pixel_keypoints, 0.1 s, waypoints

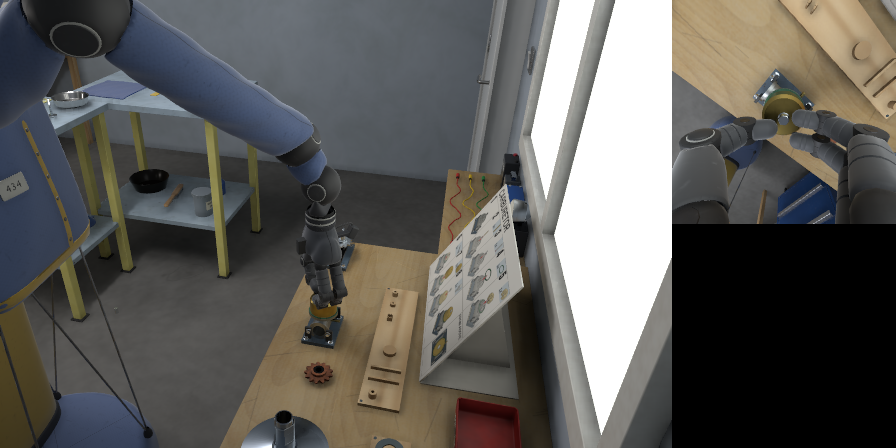R -34 154 1160, -2 87 50, 42 46 -78, 15, tips 0 -19 159, 15 18 160, -15 18 160. Base. Camera 810, 2 -87 -50

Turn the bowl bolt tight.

R484536500481601498486613501t500501500i500500500m500499500 B500500500
